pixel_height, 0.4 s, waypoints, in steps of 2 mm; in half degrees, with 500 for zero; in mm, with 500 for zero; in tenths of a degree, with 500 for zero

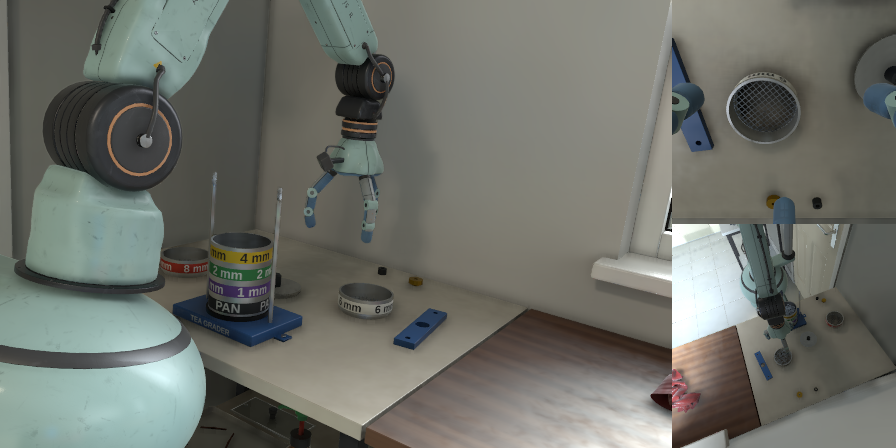R 47 257 1085, 0 100 0, -42 0 91, 116, tips 0 -66 147, 57 33 147, -57 33 147. Base. Camera 1168, 2 23 97, 100 -10 0

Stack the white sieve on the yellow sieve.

R368270411501500499501t500500500i501501500m500500500 B500500500
